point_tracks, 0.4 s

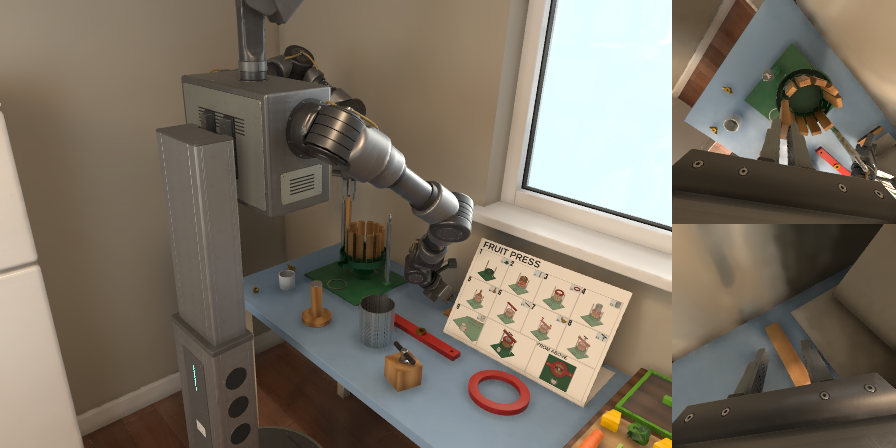R 375 243 1643, 66 54 52, 37 37 -85, 46. L 45 -93 1764, -1 92 39, 94 14 -30, 11. Base. Camera 1667, 1 -92 -40
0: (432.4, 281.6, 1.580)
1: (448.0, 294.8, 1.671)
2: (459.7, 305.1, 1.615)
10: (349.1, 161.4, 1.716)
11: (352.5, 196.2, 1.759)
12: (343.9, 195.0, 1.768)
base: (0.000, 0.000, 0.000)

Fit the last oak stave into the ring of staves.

0: (433.0, 286.9, 1.590)
1: (448.7, 299.8, 1.680)
2: (460.2, 310.3, 1.624)
10: (349.0, 180.6, 1.744)
11: (350.8, 214.3, 1.787)
12: (345.3, 213.5, 1.793)
